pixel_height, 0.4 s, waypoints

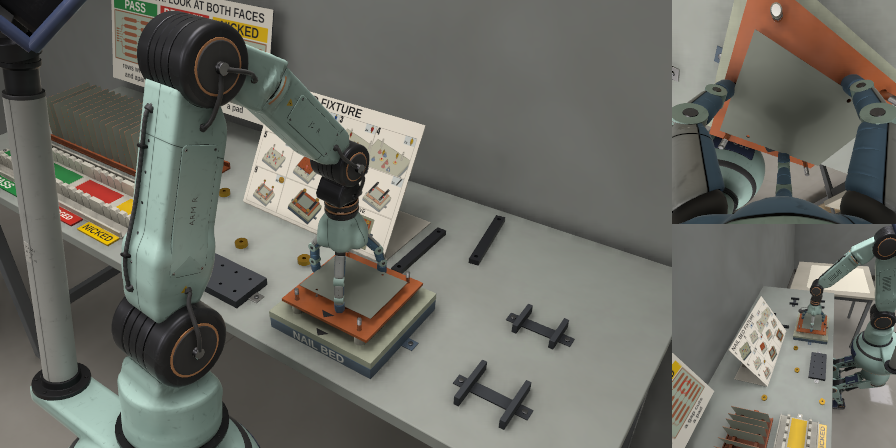R -12 766 945, 0 100 0, 80 0 -61, 128, tips 0 -66 148, 66 37 147, -64 37 147. Base. Camera 853, -2 56 83, 100 4 0

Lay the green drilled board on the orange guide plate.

R344280082500500500485t500503500i485497503m514497502 B500500500
